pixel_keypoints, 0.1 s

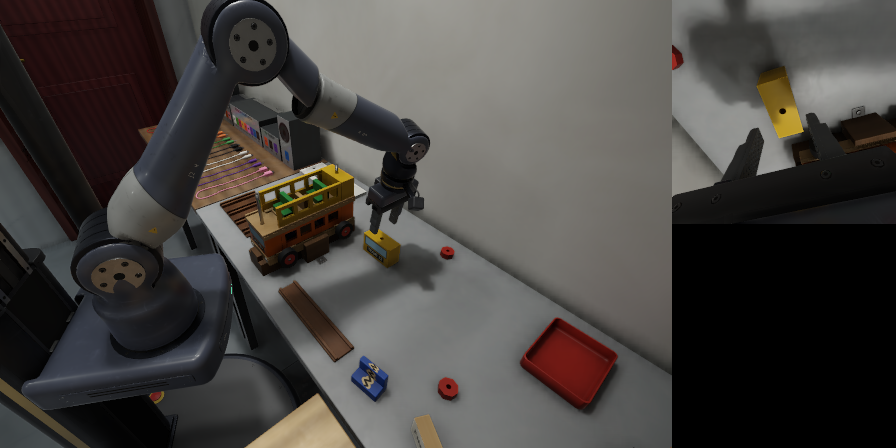R 116 -2 789, -9 70 71, -79 38 -47, 53. Base. Camera 594, -2 -79 -62

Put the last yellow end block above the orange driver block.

R556447509557495509535512509 B500500500
